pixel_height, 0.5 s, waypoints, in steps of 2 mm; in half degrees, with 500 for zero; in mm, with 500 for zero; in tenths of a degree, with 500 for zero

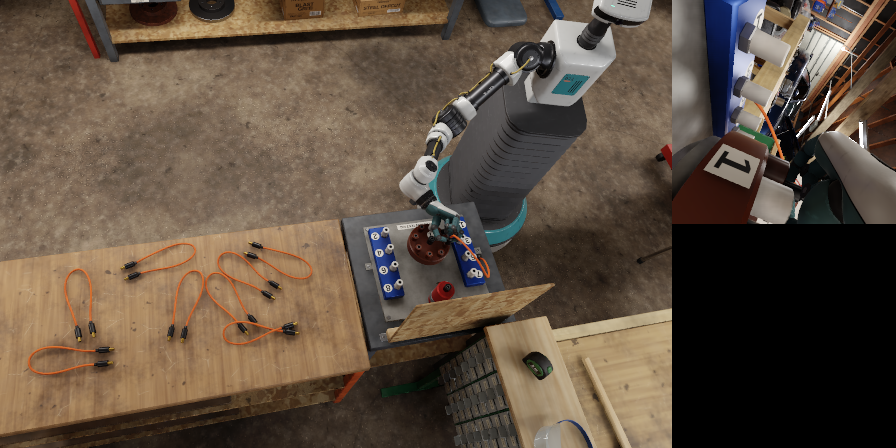R 497 1406 658, 3 23 -97, 100 -8 1, 1, tips 14 38 105, 18 62 107, 6 45 63, -10 43 56, -22 42 51. Base. Camera 2387, 9 89 45, 100 -10 0

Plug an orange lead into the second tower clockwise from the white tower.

R445245483502500500499t508526479i509466475m500500500r500500500l500500500 B500500500
